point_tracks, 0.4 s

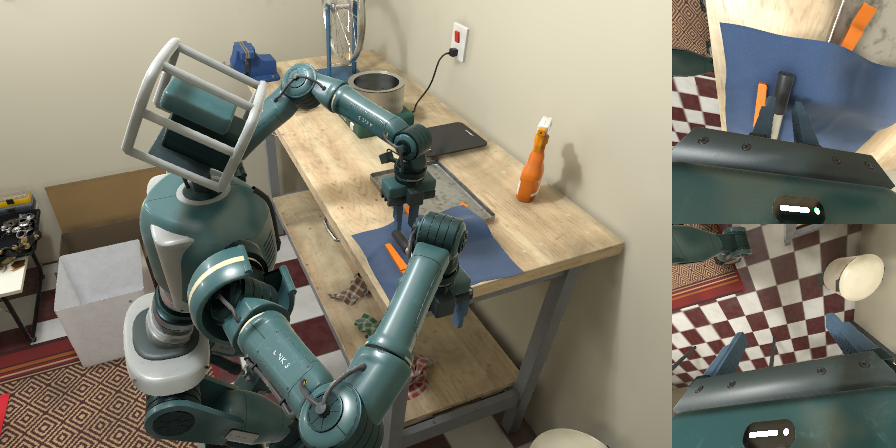R 158 181 865, 1 79 61, 94 -21 25, 110. L 158 -2 1151, 0 80 60, 95 -20 25, 24. Base. Camera 1647, -1 -79 -61
0: (433.5, 277.5, 0.791)
1: (391.7, 338.0, 0.848)
2: (459.1, 318.1, 0.881)
10: (408.3, 177.8, 1.078)
11: (412.6, 220.3, 1.157)
12: (394.9, 224.1, 1.145)
base: (0.000, 0.000, 0.000)

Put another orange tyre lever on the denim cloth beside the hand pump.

0: (433.3, 277.4, 0.791)
1: (391.5, 337.9, 0.848)
2: (459.0, 318.0, 0.881)
10: (413.0, 160.4, 1.139)
11: (417.1, 201.9, 1.217)
12: (400.2, 205.1, 1.207)
